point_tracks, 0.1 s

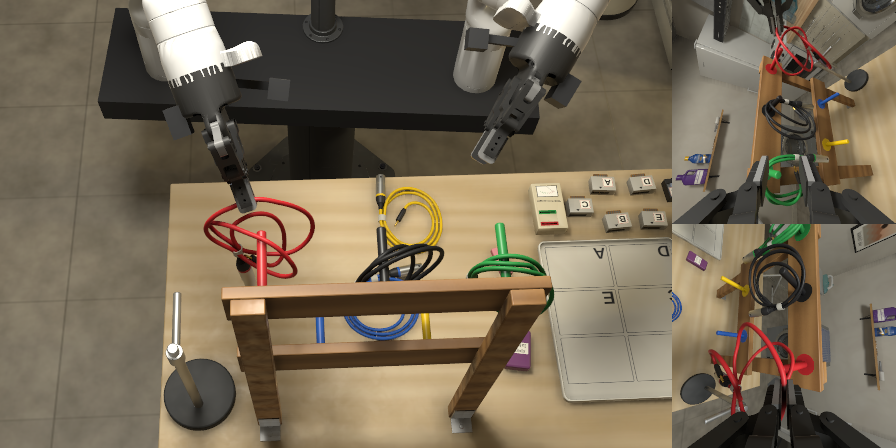R -112 -40 1007, 32 93 20, 5 19 -98, 5. L 190 -99 1036, -51 86 2, -5 -5 100, 32. Camera 2215, 2 -45 -89
0: (206.1, 92.8, 0.983)
1: (241.8, 187.8, 1.019)
2: (240.6, 191.0, 0.994)
10: (540.8, 57.9, 1.033)
11: (485.4, 143.4, 1.062)
12: (495.2, 141.6, 1.010)

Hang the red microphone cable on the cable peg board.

0: (205.9, 93.0, 0.983)
1: (241.5, 188.3, 1.016)
2: (240.5, 190.9, 0.997)
10: (540.7, 57.9, 1.033)
11: (485.3, 143.4, 1.062)
12: (495.1, 141.6, 1.010)
